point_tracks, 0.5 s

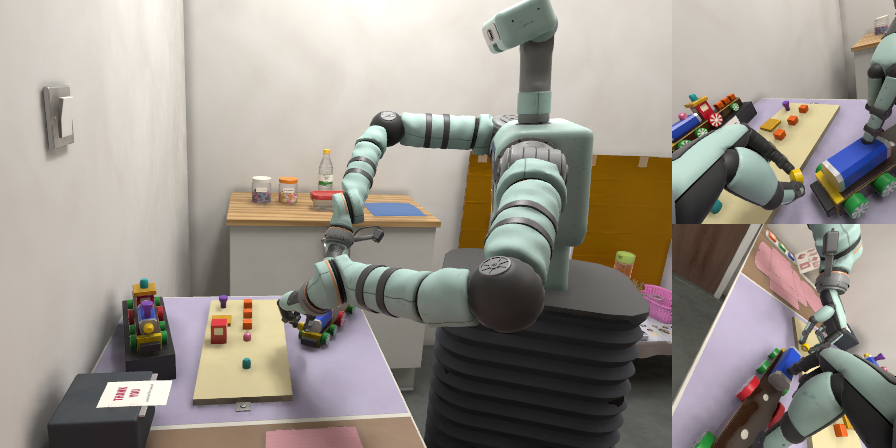R -6 159 1114, -5 96 27, -37 24 -90, 61, tips 13 -11 103, 13 89 104, 6 36 62. L -70 195 988, 7 75 66, 91 22 -34, 5, tips 13 -26 105, 14 -50 106, 5 -37 54. Base. Camera 517, 5 -96 -27
0: (335.1, 243.6, 1.082)
1: (338.9, 289.5, 1.151)
2: (324.9, 303.2, 1.078)
3: (0.013, -0.011, 0.103)
4: (0.013, 0.089, 0.104)
5: (0.006, 0.036, 0.062)
10: (291.1, 282.3, 0.909)
11: (304.4, 326.0, 0.984)
12: (293.0, 322.2, 0.993)
13: (0.013, -0.026, 0.105)
14: (0.014, -0.050, 0.106)
15: (0.005, -0.037, 0.054)
base: (0.000, 0.000, 0.000)

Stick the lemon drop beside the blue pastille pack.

0: (334.9, 245.4, 1.082)
1: (338.8, 290.8, 1.152)
2: (325.5, 304.5, 1.082)
4: (0.014, 0.082, 0.106)
5: (0.006, 0.037, 0.061)
10: (294.2, 302.1, 0.906)
11: (313.5, 327.4, 1.004)
12: (304.1, 325.0, 1.010)
13: (0.013, -0.033, 0.103)
14: (0.015, -0.043, 0.104)
